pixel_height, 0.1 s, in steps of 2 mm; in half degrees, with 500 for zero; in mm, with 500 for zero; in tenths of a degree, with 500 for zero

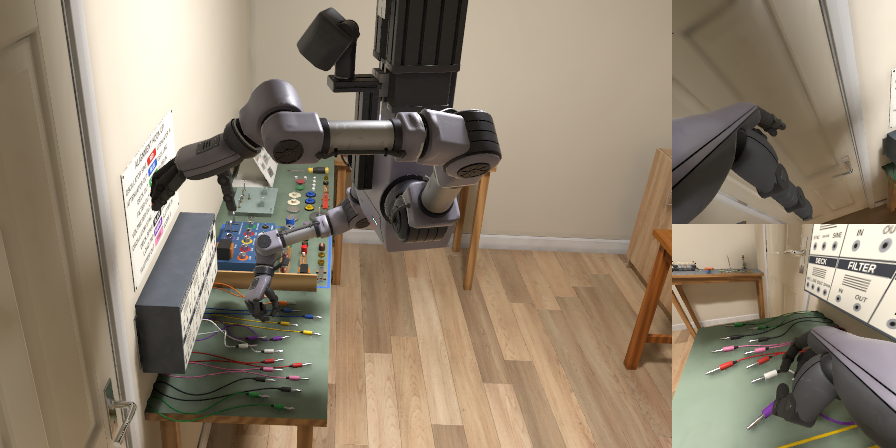R -153 1222 1672, 41 84 -34, -63 -1 -78, 6, tips 15 31 109, 22 61 110, 5 44 74, -11 40 66, -27 38 59. L -213 483 986, -17 98 14, 98 16 8, 96, tips 15 12 123, 26 -105 124, 5 -106 125, -16 -106 122, -40 -102 103. Base. Camera 2103, 2 47 88, 100 -4 0

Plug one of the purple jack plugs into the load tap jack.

R269323432502478522499t500500500i499500500m500500500r500500500l500500500 L195199810 B500500500
